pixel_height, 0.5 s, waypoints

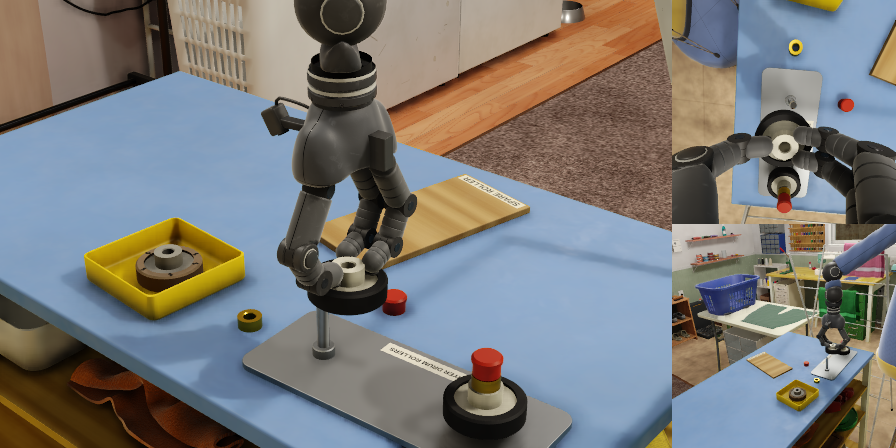R 0 533 909, 1 100 1, 62 -1 79, 21, tips 0 -24 158, 15 20 160, -15 20 160. Base. Camera 654, -1 47 88, 100 2 0

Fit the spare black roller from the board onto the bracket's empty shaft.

R321274100500500500485t500505498i500495498m500494498 B500500500
